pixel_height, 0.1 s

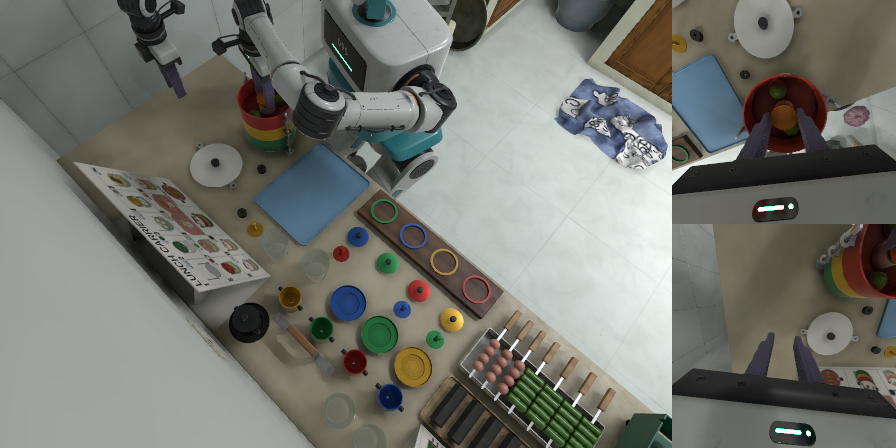R -395 867 782, 0 100 0, 64 0 -77, 36. L -158 878 769, 0 100 0, -52 0 85, 47. Base. Camera 1045, 3 91 41, 100 -4 0

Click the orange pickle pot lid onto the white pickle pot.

R175086177 L265098157500500500483 B500500500
